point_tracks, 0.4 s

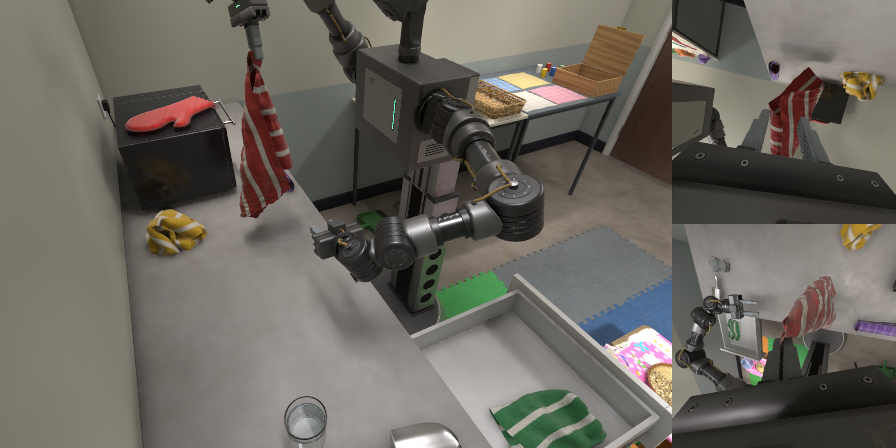R -190 -410 961, 16 94 31, -62 -14 77, 2. L -32 9 987, -40 -30 86, -91 26 -33, 40. Camera 1739, 0 -78 -63
0: (245.0, -1.4, 0.924)
1: (258.5, 52.9, 0.952)
2: (254.2, 54.5, 0.969)
10: (342.3, 243.1, 0.883)
11: (310.9, 229.7, 0.977)
12: (332.9, 223.3, 0.996)

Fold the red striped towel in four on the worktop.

0: (243.7, -1.6, 0.920)
1: (256.3, 53.2, 0.949)
2: (253.8, 54.5, 0.967)
10: (342.4, 243.3, 0.883)
11: (310.9, 229.8, 0.976)
12: (333.0, 223.4, 0.996)
